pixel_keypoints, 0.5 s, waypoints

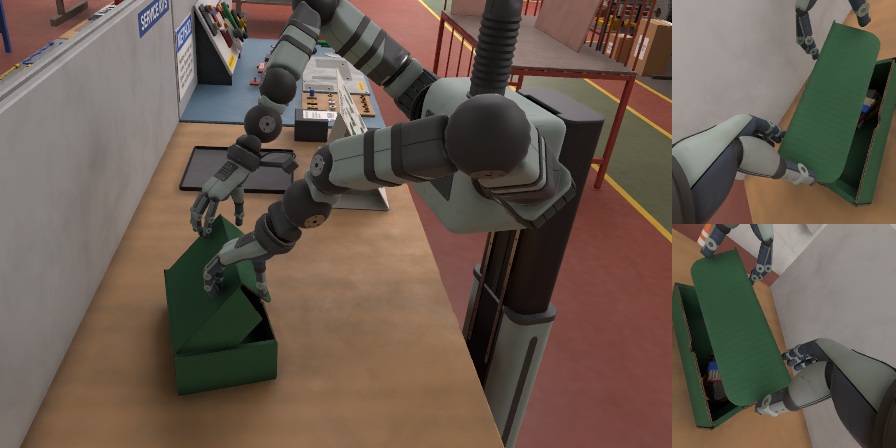R -208 2 1105, -9 88 47, -71 28 -65, 65, tips 12 5 106, 17 83 106, 3 82 106, -11 84 102. L -150 101 944, -9 86 50, 98 16 -9, 60, tips 18 -6 107, 16 -78 107, 3 -80 105, -10 -80 102. Base. Camera 747, 7 -87 -49

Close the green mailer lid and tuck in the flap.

R385404492413481494365503498t501488498i500503500m500504500r500501500 L403484495435582501381582492t499501500i500498500m500498500r500497500 B500499500
